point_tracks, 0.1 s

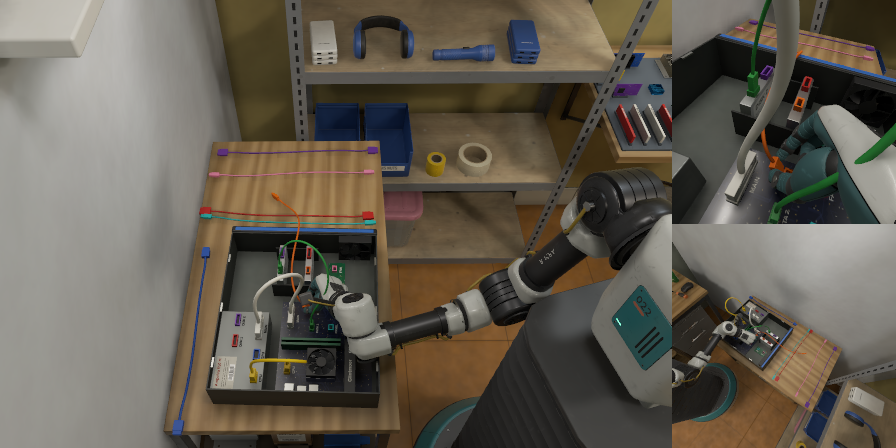R -65 186 1316, -49 50 72, 2 -82 58, 3, tips 15 33 124, 16 59 126, 7 44 66, -10 42 59, -21 40 54. Base. Camera 1215, 0 -59 -81
0: (332.0, 280.8, 1.230)
1: (307.0, 307.2, 1.309)
2: (307.4, 298.2, 1.323)
3: (0.015, 0.033, 0.124)
4: (0.016, 0.059, 0.126)
5: (0.007, 0.044, 0.066)
6: (-0.010, 0.042, 0.059)
7: (-0.021, 0.040, 0.054)
base: (0.000, 0.000, 0.000)

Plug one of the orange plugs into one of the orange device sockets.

0: (334.0, 280.5, 1.230)
1: (308.9, 306.2, 1.310)
2: (309.2, 298.5, 1.322)
3: (0.016, 0.038, 0.123)
4: (0.017, 0.054, 0.124)
6: (-0.010, 0.041, 0.058)
